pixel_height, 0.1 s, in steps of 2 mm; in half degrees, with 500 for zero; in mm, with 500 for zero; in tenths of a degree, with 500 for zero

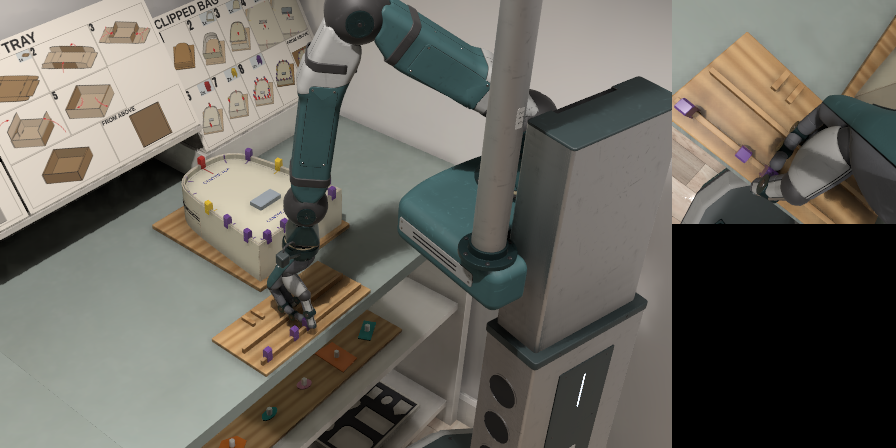R -54 1158 1239, 37 84 -40, -67 53 52, 9, tips 21 16 125, 20 39 113, 6 40 64. Base. Camera 1979, 0 60 80, 100 -1 0

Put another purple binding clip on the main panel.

R299313418500499500491t500505500i500498498m500500500
